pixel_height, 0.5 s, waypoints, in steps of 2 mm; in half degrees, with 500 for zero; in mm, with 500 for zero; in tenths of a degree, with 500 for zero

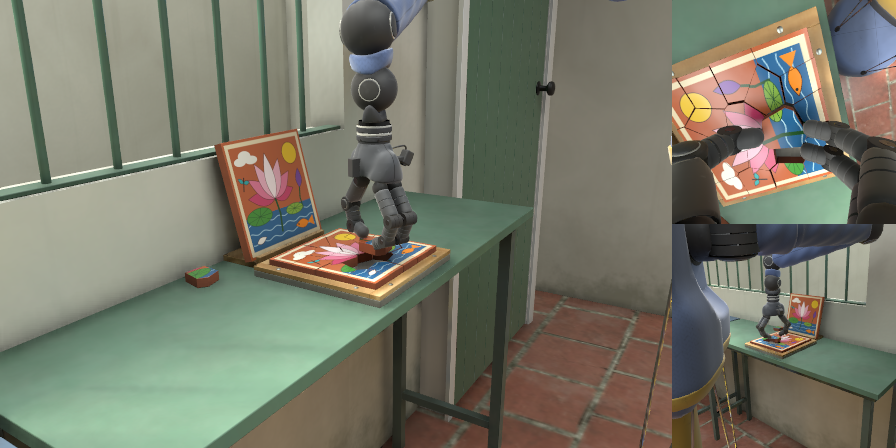R 60 330 1003, 0 100 -1, 54 0 -84, 44, tips 0 -35 160, 15 31 160, -15 31 160. Base. Camera 1189, -1 28 96, 100 2 0

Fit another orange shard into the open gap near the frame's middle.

R374246424502498499485t500508497i500494498m500494498 B500500500
